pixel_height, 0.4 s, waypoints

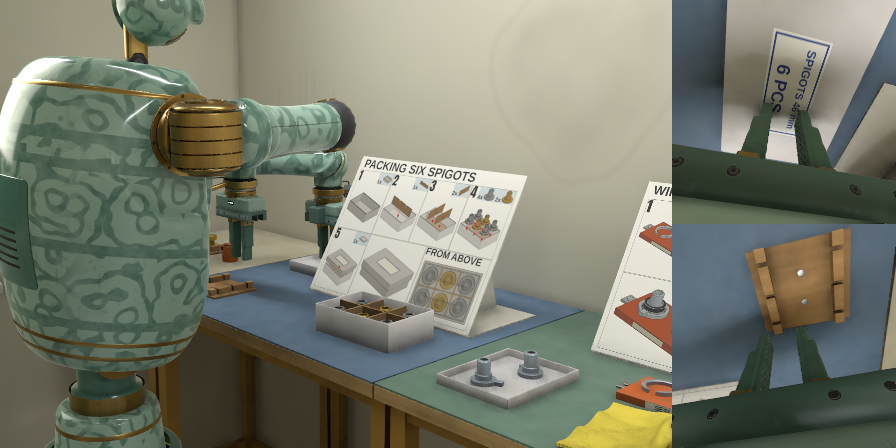R -194 393 1717, -1 100 0, -68 0 73, 26. L -16 435 1877, 1 100 0, 68 -1 -74, 26. Base. Camera 471, 0 19 98, 100 0 0

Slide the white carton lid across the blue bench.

R241252077 L319257032500500501500 B500500500
